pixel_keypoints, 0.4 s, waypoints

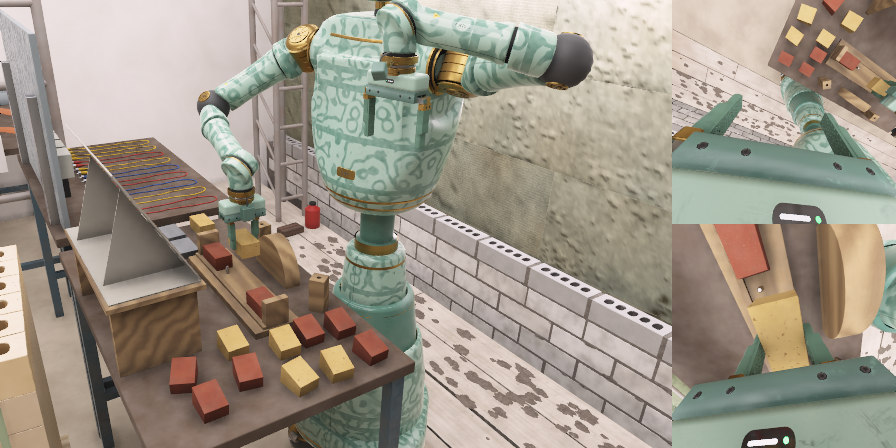R -243 47 1518, -2 91 41, 86 -20 48, 50. L 111 -170 1107, -3 91 41, -75 -29 60, 110. Base. Camera 800, 2 -91 -41

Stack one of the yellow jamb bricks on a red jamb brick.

R420501438410570440433562440 L561272500530357500584377500 B500500500
